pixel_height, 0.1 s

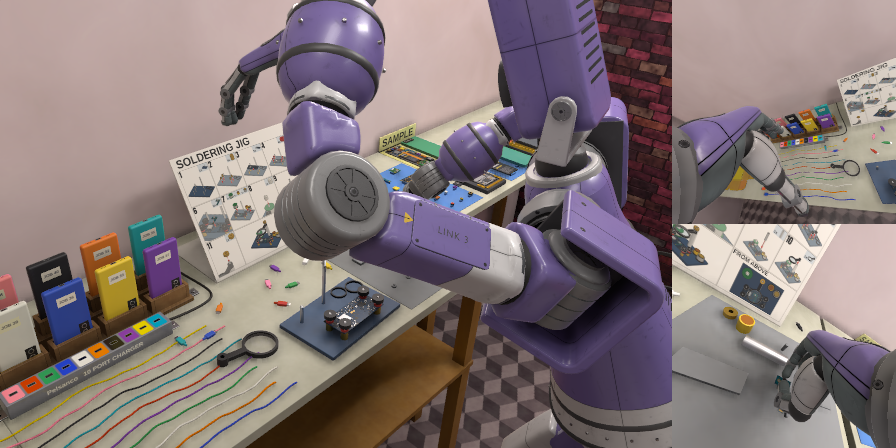R 161 855 1370, -1 100 2, -58 -2 82, 0, tips 17 35 107, 19 55 108, 7 43 71, -10 41 62. L -79 336 834, 0 100 0, 94 0 -34, 96, tips 15 12 123, 21 -106 124, 4 -106 125, -13 -107 122. Base. Camera 877, 1 52 85, 100 -3 0

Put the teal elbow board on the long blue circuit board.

R389235037500496500501t500502499i500499499m500500501r500500500 L273118541 B500500500
